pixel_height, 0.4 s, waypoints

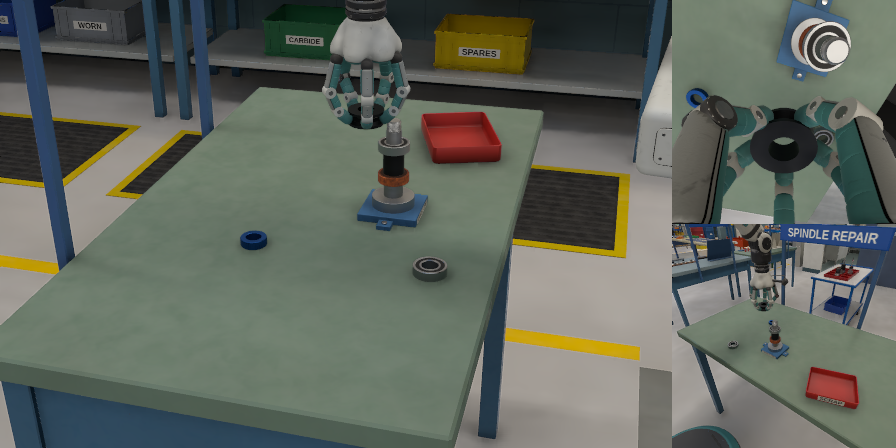R 37 518 1368, 0 100 0, 59 0 -81, 42, tips 0 -29 147, 27 -9 146, 17 24 147, -17 24 147, -28 -9 146. Base. Camera 724, -1 46 89, 100 2 0

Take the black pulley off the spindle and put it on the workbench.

R332152172500500500485t500517492i479507489m485481488r513480488l524507488 B500500500
